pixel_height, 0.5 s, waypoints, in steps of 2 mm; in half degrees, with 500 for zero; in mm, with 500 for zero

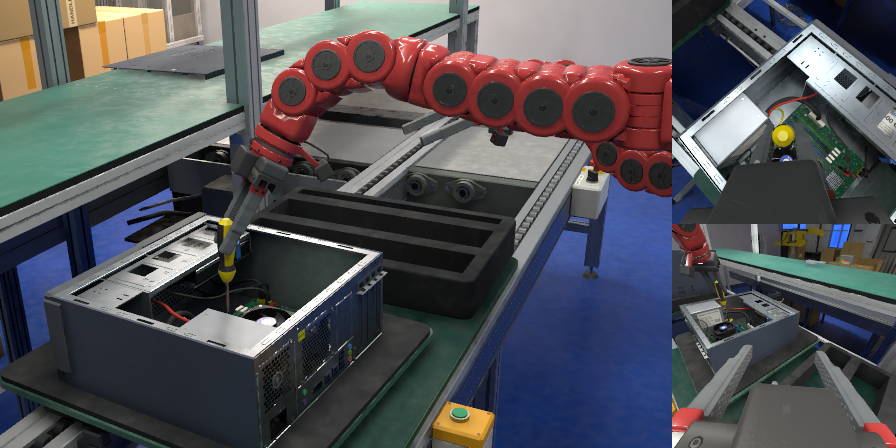R 143 392 1376, -91 32 -28, -28 4 96, 80. L -163 443 1016, -49 86 -15, -35 -3 94, 23. Camera 1518, -1 38 92, 100 1 0

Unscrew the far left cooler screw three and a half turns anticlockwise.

R417132563500500500500 L220236541498548497477
